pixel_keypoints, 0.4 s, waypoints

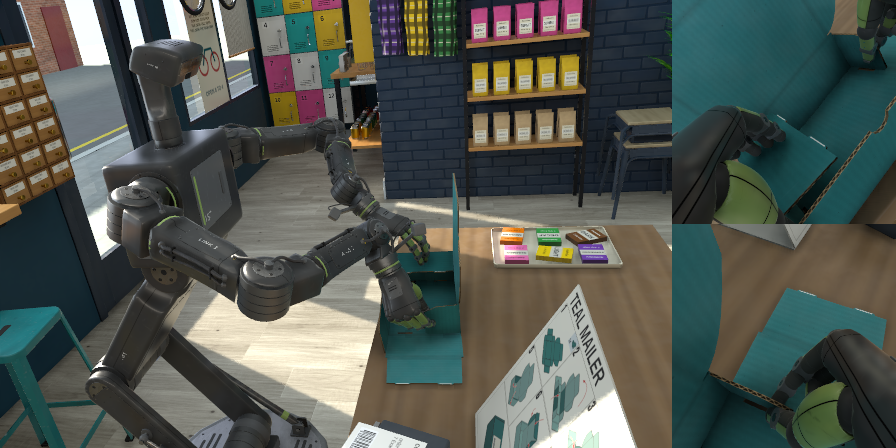R 200 207 1143, 62 61 50, -4 66 -75, 0, tips 16 38 123, 18 49 121, 6 45 62, -11 43 56, -22 41 51. L 162 89 1322, 31 91 27, -78 9 62, 94, tips 13 7 124, 21 -100 125, 4 -103 126, -13 -100 122, -28 -100 105. Base. Camera 1523, -12 -91 -40

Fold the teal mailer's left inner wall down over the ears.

R563602503593643503594654503t503530486i503480489m500500501r500500500l500500500 L554483515551549513580552510t502484503i500508502m500504501r500502500l501502501 B500500500
